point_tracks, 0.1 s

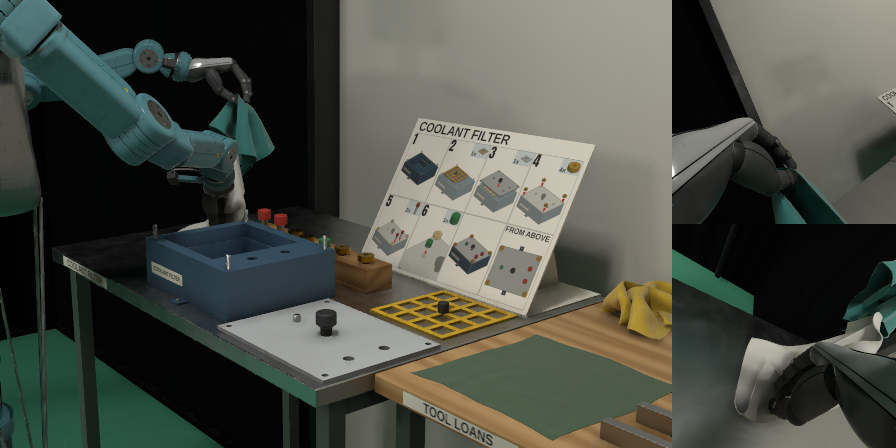R -250 21 1974, 1 97 26, -5 -26 96, 13, tips 15 33 124, 21 61 125, 4 61 125. L -203 -272 2079, 61 79 8, -73 60 -33, 0, tips 13 -38 124, 22 -51 124, 4 -53 124. Base. Camera 511, 0 -97 -24
0: (212.3, 176.8, 1.943)
1: (214.0, 235.4, 1.958)
2: (215.1, 231.1, 1.990)
3: (0.015, 0.033, 0.124)
4: (0.021, 0.061, 0.125)
5: (0.004, 0.061, 0.125)
10: (208.2, 54.8, 2.070)
11: (238.7, 101.4, 2.076)
12: (245.7, 96.3, 2.083)
13: (0.013, -0.038, 0.124)
14: (0.022, -0.051, 0.124)
15: (0.004, -0.053, 0.124)
base: (0.000, 0.000, 0.000)

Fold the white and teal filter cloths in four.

0: (212.1, 180.3, 1.943)
1: (213.4, 239.2, 1.955)
2: (214.6, 234.9, 1.989)
3: (0.015, 0.031, 0.124)
5: (0.004, 0.062, 0.125)
10: (208.3, 54.2, 2.070)
11: (238.8, 100.8, 2.076)
12: (245.8, 95.7, 2.083)
13: (0.017, -0.056, 0.117)
14: (0.020, -0.044, 0.120)
15: (0.005, -0.051, 0.122)
